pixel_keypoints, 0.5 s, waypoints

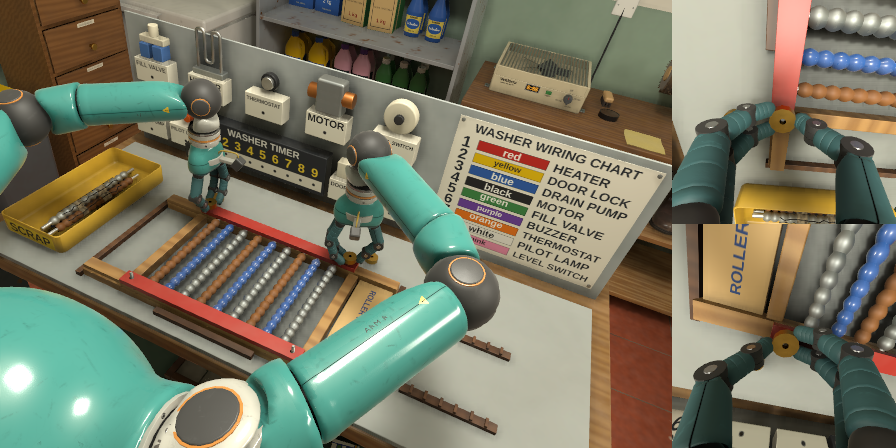R 30 62 941, -11 77 63, -99 -14 0, 18, tips 0 -18 145, 12 18 146, -12 16 146. L -268 -49 1020, -11 76 64, -36 58 -74, 17, tips 0 18 145, 12 -17 146, -12 -16 146. Base. Camera 710, 11 -76 -64

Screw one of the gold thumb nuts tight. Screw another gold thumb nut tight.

R522473498527545500502543496t500496500i500506500m500505500 L370391499369473495378454503t500506500i500494500m500495500 B500500500
